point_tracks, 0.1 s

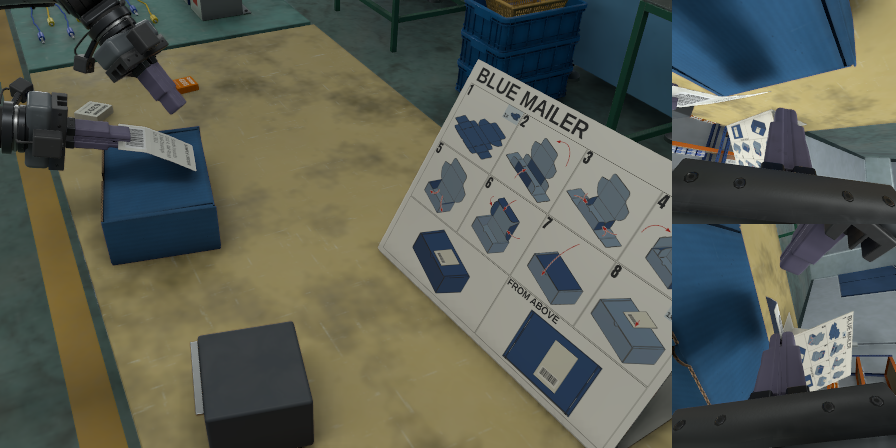R -305 -123 973, 91 4 41, 27 -81 -52, 0. L -247 -185 1047, 60 77 22, 43 -54 72, 0. Base. Camera 1489, 0 -80 -60
0: (27.2, 128.4, 0.924)
1: (119.2, 142.4, 0.978)
2: (120.6, 129.9, 0.968)
10: (120.2, 36.7, 1.020)
11: (176.8, 99.0, 1.054)
12: (169.0, 104.5, 1.039)
base: (0.000, 0.000, 0.000)

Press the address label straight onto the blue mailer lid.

0: (31.8, 139.5, 0.934)
1: (121.2, 157.9, 0.992)
2: (123.7, 145.6, 0.982)
10: (122.7, 51.4, 1.007)
11: (180.1, 114.0, 1.040)
12: (172.1, 119.8, 1.026)
